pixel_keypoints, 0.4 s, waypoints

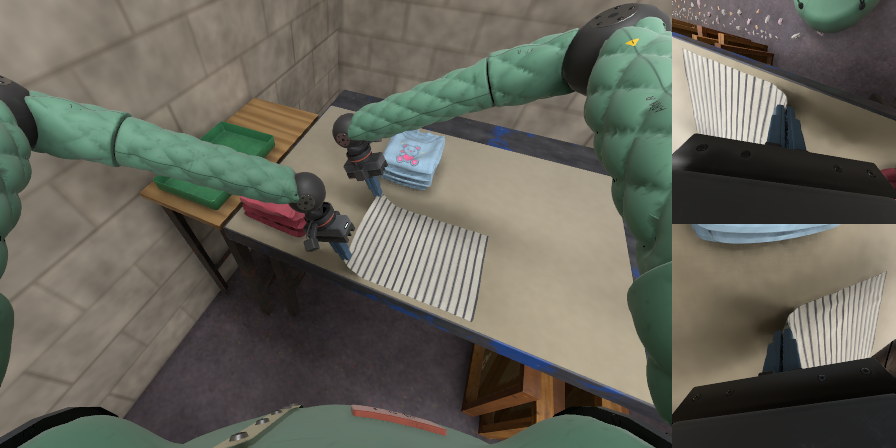R 124 -98 886, 43 69 58, 80 0 -60, 1. L 24 78 751, 43 70 57, -80 0 60, 2. Base. Head 0 52. Camera 1521, 0 -61 -79

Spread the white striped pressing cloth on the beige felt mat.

R542396455548447468551447476 L506492444516542462521543470 B500500500
